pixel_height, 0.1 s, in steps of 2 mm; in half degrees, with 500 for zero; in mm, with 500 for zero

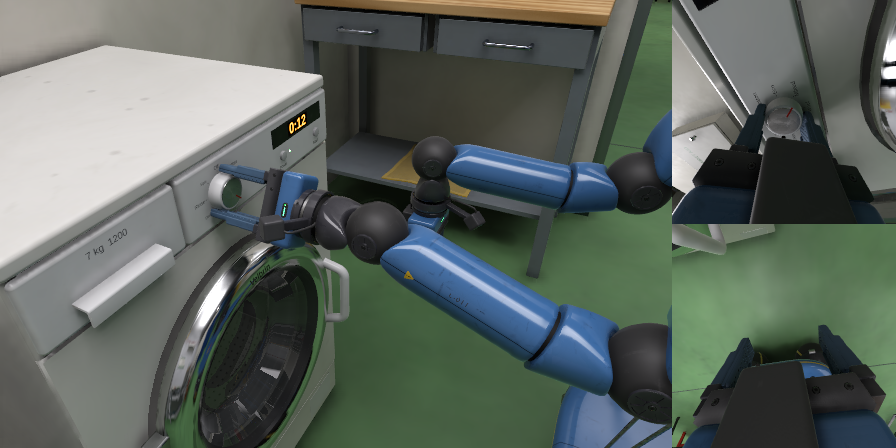R 155 606 762, 0 100 0, 47 0 88, 94. L -158 341 593, -88 -1 47, -24 86 -45, 51. Camera 1118, -2 56 83, 100 3 0

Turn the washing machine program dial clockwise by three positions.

R424262256 L228192387501500499490
